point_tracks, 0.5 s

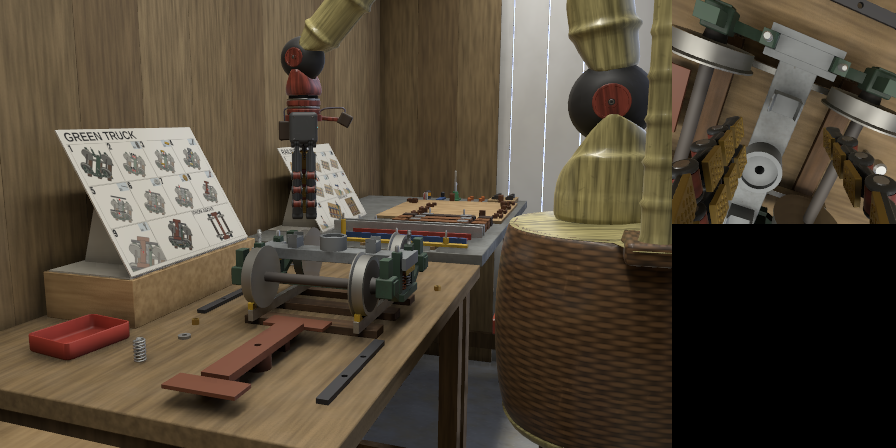R -61 -35 1232, 0 99 16, -3 -16 99, 68. Base. Camera 364, -1 -99 -16
0: (302.9, 142.7, 1.213)
1: (303.4, 208.2, 1.189)
2: (304.0, 202.1, 1.276)
base: (0.000, 0.000, 0.000)

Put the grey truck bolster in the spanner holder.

0: (331.7, 152.1, 1.188)
1: (323.6, 219.0, 1.167)
2: (341.1, 212.4, 1.247)
